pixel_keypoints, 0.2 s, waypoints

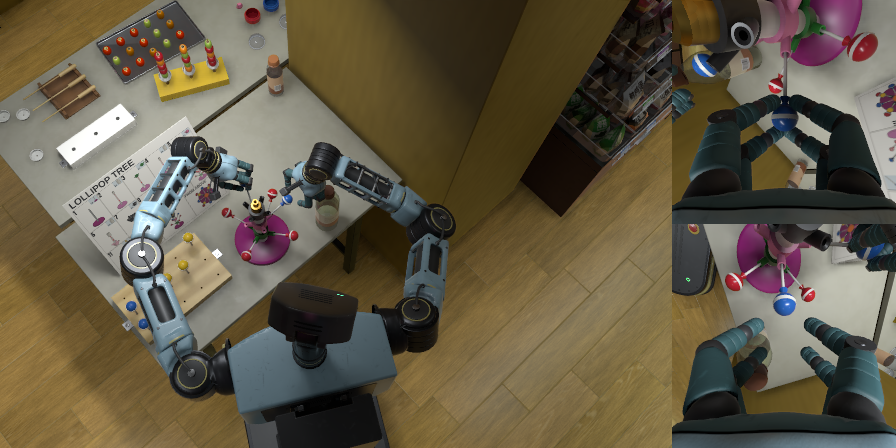R -91 -88 1825, -28 25 93, -56 -83 5, 40, tips 18 -28 131, 19 28 131, -19 27 131, -19 -28 131. L -239 -113 1865, 49 28 83, -87 9 48, 7, tips 19 13 128, 19 -11 128, -19 -6 127, -19 7 127. Base. Camera 1897, 3 -37 -93

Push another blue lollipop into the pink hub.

R475426500471464500456431500t500499499i500500500m500500500r500500500 L379409499401434502416431496t499513502i500486503m500491501r500508501
